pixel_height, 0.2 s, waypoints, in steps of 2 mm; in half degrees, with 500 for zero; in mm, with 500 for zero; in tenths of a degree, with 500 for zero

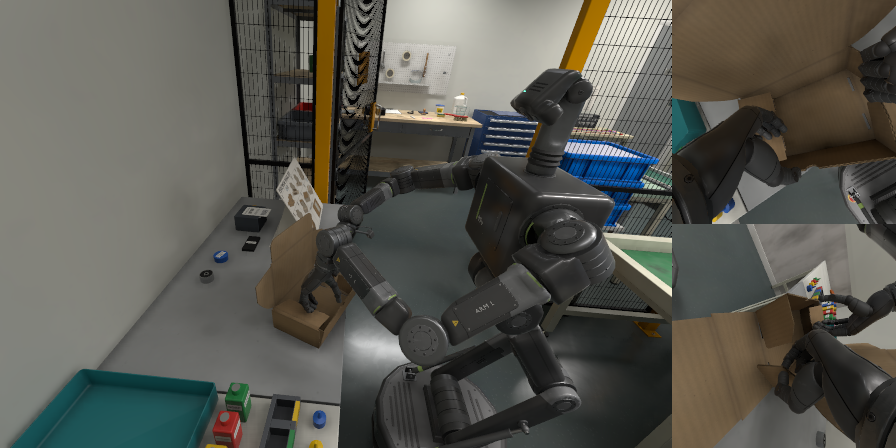R 9 675 833, -47 88 -4, 9 0 -100, 0, tips 17 36 106, 19 50 107, 7 45 63, -10 43 56, -22 42 51. L 4 632 652, 40 91 -8, 90 -41 -16, 61, tips 15 -9 124, 21 -84 126, 4 -85 125, -13 -87 121, -27 -87 110. Base. Camera 1523, 3 49 87, 100 -5 0

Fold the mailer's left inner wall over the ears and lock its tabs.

R328273423501499500501t501513494i504484486m500499501r500500500l501499501 L325300446500500500501t500501500i500498500m500499500r500497500l500499500 B500501500
